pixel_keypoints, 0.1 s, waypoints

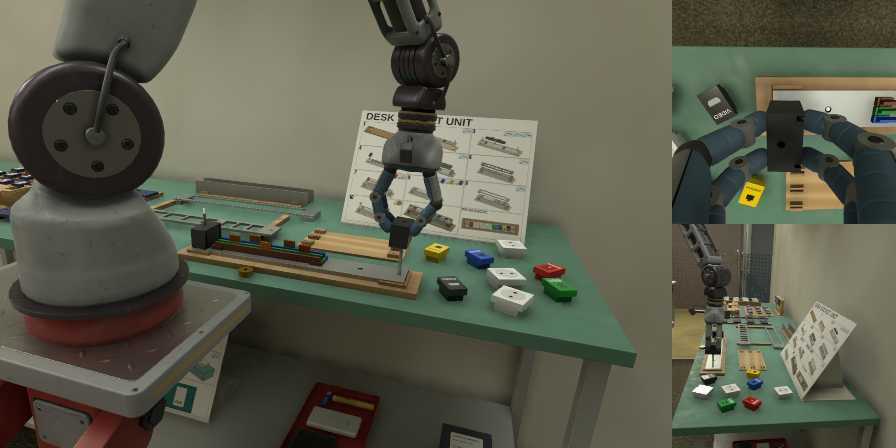R 111 -1 720, -8 96 27, -96 -15 23, 24, tips 18 -19 146, 18 21 146, -18 20 146, -18 -20 146. Base. Camera 322, 4 -95 -30

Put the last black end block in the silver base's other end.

R573394499574504504556501499t500516493i500477491m500477491r500521492
